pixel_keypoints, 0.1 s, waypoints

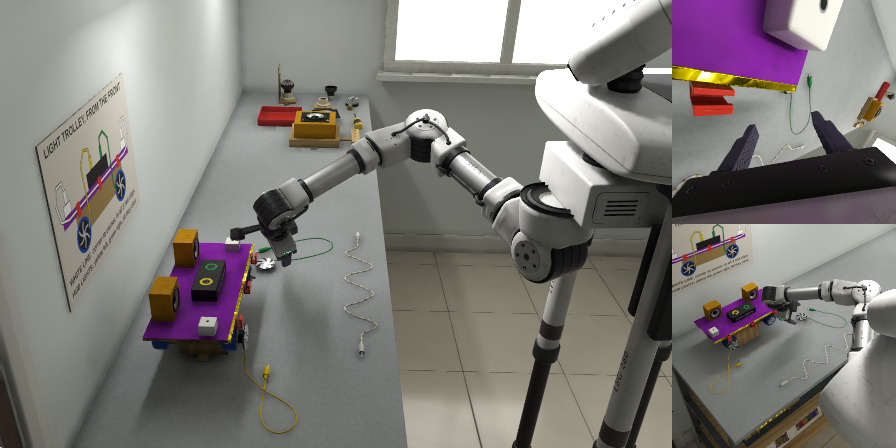R -134 54 1501, -4 37 93, -45 -83 32, 74. Base. Camera 868, 2 -88 -47

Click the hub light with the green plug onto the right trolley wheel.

R423481540445541523424505534 B500500500
